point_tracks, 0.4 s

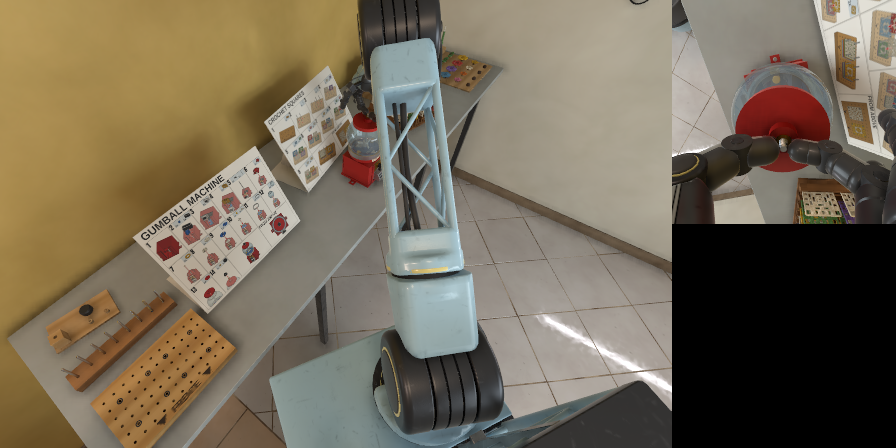R 110 -366 1105, -1 60 80, -62 -63 46, 7, tips 0 -17 158, 30 100 173, 0 14 160, -30 100 174. Base. Camera 919, 0 -60 -80
0: (371.2, 80.9, 1.009)
1: (370.2, 116.4, 1.099)
2: (364.8, 112.5, 1.112)
3: (0.000, -0.017, 0.158)
4: (0.030, 0.100, 0.173)
5: (0.000, 0.014, 0.160)
6: (-0.030, 0.100, 0.174)
base: (0.000, 0.000, 0.000)

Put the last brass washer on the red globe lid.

0: (371.2, 81.0, 1.009)
1: (370.2, 116.5, 1.099)
2: (364.9, 112.6, 1.112)
